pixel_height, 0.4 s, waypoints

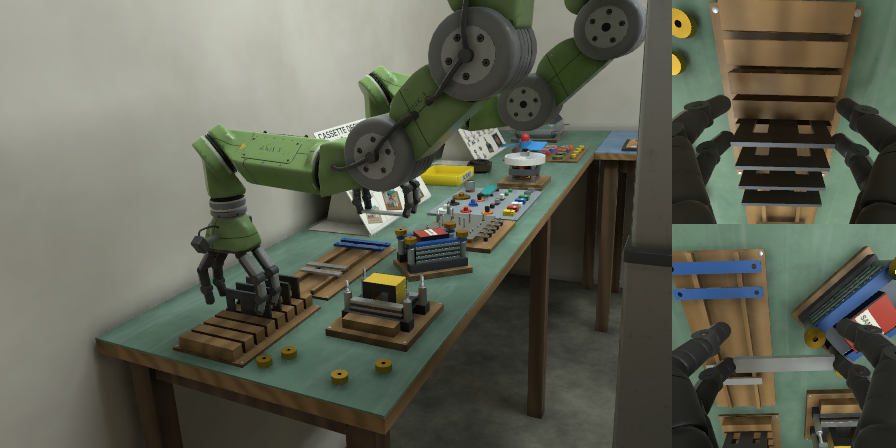R 86 335 1241, 0 100 0, 86 0 -50, 91, tips 18 -54 147, 18 53 147, -18 54 147, -18 -54 146. L -194 397 946, 1 100 0, -87 1 50, 91, tips 18 53 147, 18 -54 146, -18 -55 146, -18 55 146. Base. Camera 464, -2 28 96, 100 7 0

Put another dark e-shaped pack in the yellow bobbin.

R385207129500500500501t500500500i500500500m500494501r500507500 L239297067500500500485t500495501i500515501m500512501r500489501 B500500500
